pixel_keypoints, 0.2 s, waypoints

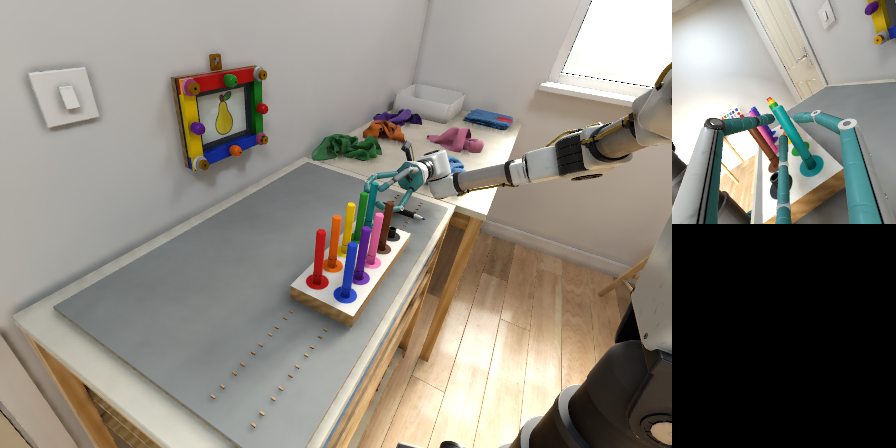R 97 -71 829, -67 36 -65, -45 50 74, 33, tips 0 -23 199, 21 11 200, -19 10 199. Base. Camera 529, 9 -83 -56

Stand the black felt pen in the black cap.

R571422511546438526538462536t500498500i501501500m497503501 B500500500
